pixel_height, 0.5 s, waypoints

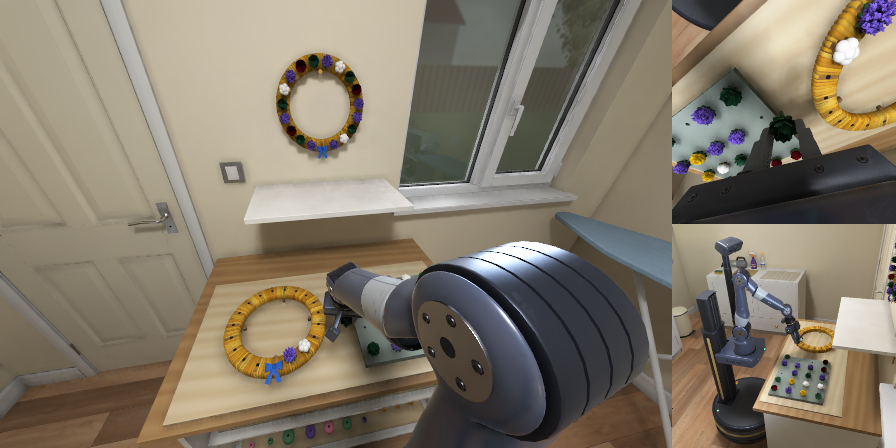R 30 552 422, 4 94 34, -99 0 10, 34. Base. Head -10 30. Camera 691, 0 50 87, 100 0 0

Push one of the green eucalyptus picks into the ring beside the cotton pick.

R312319120500500501491 B500500500
